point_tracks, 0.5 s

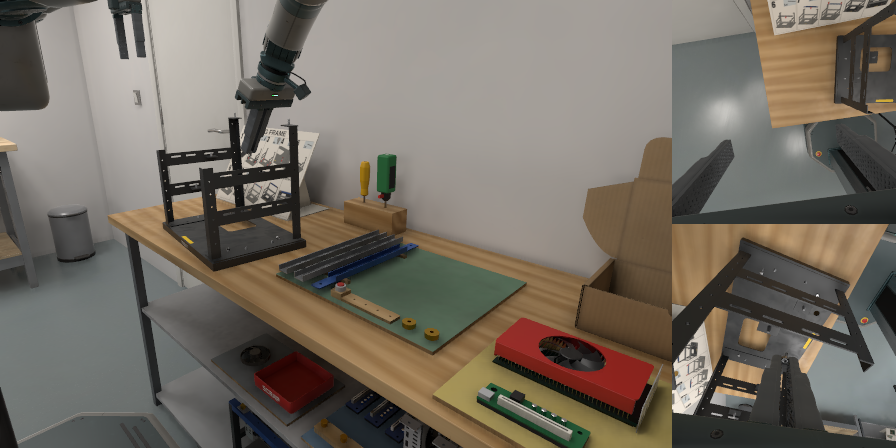R -206 -185 1021, -38 72 58, -64 24 -73, 8. L -630 -525 1324, 0 95 31, 70 22 -68, 128. Base. Camera 1219, 0 -95 -31
0: (263.1, 101.0, 0.952)
1: (253.2, 144.9, 1.031)
2: (244.0, 146.2, 1.011)
10: (125.3, 10.4, 1.286)
11: (140.7, 52.1, 1.274)
12: (122.6, 54.4, 1.374)
base: (0.000, 0.000, 0.000)

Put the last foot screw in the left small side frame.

0: (252.5, 109.5, 0.979)
1: (243.1, 151.9, 1.056)
2: (236.4, 152.8, 1.042)
10: (124.9, 10.8, 1.288)
11: (140.3, 52.4, 1.276)
12: (122.2, 54.7, 1.376)
